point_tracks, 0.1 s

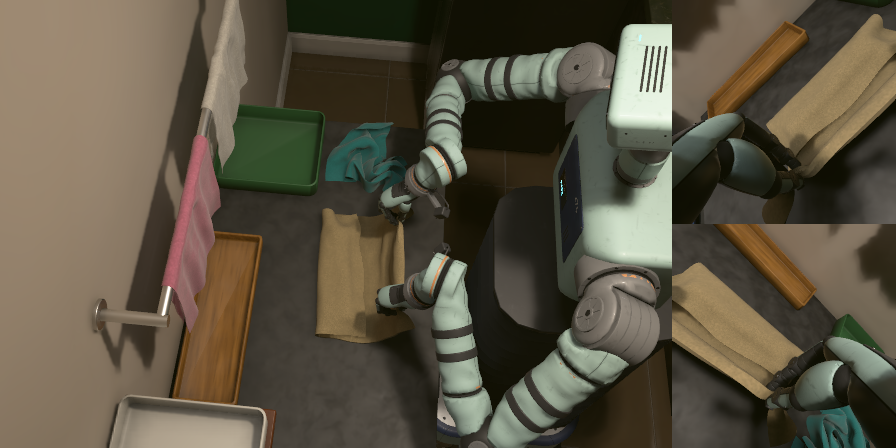R 127 -11 1527, 16 52 84, -98 -2 19, 0, tips 12 35 106, 19 45 106, 4 46 105. L 118 161 1455, 17 41 89, 99 -6 -16, 1, tips 12 -31 105, 18 -44 106, 3 -44 105. Base. Camera 1471, 2 -46 -89
0: (391.7, 184.4, 1.426)
1: (402.1, 217.6, 1.525)
2: (392.4, 217.4, 1.529)
3: (0.012, 0.035, 0.106)
4: (0.019, 0.045, 0.106)
5: (0.004, 0.046, 0.105)
10: (389.5, 284.9, 1.347)
11: (401.2, 305.7, 1.453)
12: (390.3, 306.1, 1.456)
13: (0.012, -0.031, 0.105)
14: (0.018, -0.044, 0.106)
15: (0.003, -0.044, 0.105)
base: (0.000, 0.000, 0.000)

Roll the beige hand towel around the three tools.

0: (383.3, 179.9, 1.418)
1: (394.9, 213.5, 1.516)
2: (385.0, 213.5, 1.520)
3: (0.014, 0.057, 0.097)
4: (0.017, 0.033, 0.101)
5: (0.003, 0.041, 0.103)
10: (381.8, 281.3, 1.339)
11: (394.7, 302.7, 1.445)
12: (384.4, 303.1, 1.448)
13: (0.014, -0.050, 0.098)
14: (0.017, -0.033, 0.101)
15: (0.003, -0.040, 0.103)
